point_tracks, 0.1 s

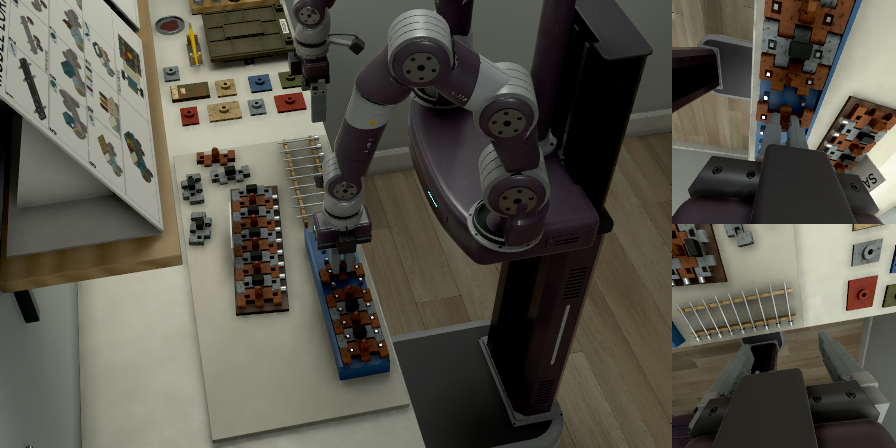R -46 -252 1882, 0 69 72, -22 -70 68, 94. L 10 71 1674, -1 67 74, -98 15 -15, 13. Base. Camera 1331, 0 -69 -72
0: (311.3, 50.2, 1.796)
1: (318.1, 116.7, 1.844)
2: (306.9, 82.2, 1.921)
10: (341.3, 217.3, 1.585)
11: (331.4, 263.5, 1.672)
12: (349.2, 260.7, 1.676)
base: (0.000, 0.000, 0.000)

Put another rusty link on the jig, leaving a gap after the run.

0: (311.4, 50.2, 1.796)
1: (318.1, 116.7, 1.844)
2: (306.9, 82.2, 1.921)
10: (341.6, 218.1, 1.587)
11: (335.0, 263.6, 1.674)
12: (345.8, 262.0, 1.677)
